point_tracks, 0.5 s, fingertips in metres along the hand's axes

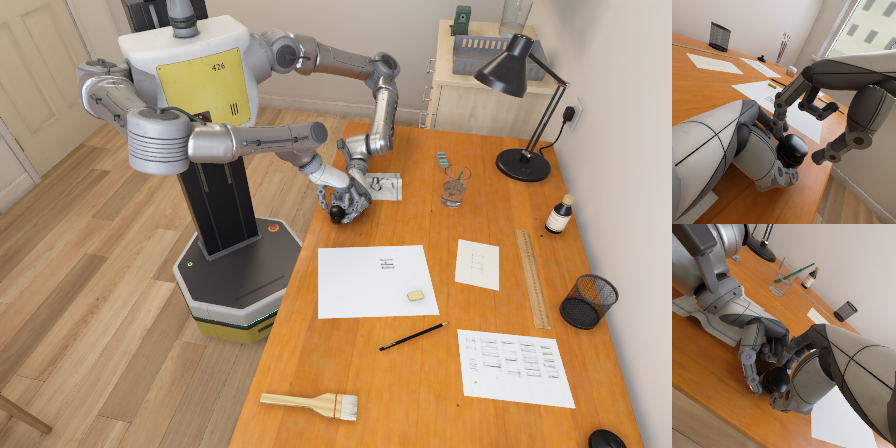R 3 -51 1115, 0 72 69, 99 8 -9, 47, tips 13 19 134, 25 82 136, 7 83 135, -11 44 71. L 10 -25 1140, -62 78 -7, -69 -50 52, 26, tips 13 -20 134, 17 -75 136, 7 -49 68, -11 -46 60. Camera 801, -1 -71 -70
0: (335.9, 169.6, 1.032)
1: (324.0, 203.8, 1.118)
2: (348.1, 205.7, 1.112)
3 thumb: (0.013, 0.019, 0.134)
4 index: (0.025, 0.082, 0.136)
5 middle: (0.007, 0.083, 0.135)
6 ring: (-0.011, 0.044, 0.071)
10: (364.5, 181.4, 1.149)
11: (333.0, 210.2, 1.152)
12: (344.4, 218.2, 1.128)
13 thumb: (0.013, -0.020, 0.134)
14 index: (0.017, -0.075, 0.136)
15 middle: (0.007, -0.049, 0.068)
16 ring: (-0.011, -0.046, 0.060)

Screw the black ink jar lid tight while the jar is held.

0: (335.9, 171.6, 1.034)
1: (324.4, 208.0, 1.114)
2: (348.3, 204.6, 1.123)
3 thumb: (0.013, 0.018, 0.134)
6 ring: (-0.011, 0.044, 0.070)
10: (364.5, 181.4, 1.149)
11: (334.8, 211.5, 1.148)
12: (342.5, 216.9, 1.132)
13 thumb: (0.009, -0.044, 0.129)
14 index: (0.020, -0.052, 0.130)
16 ring: (-0.011, -0.046, 0.061)
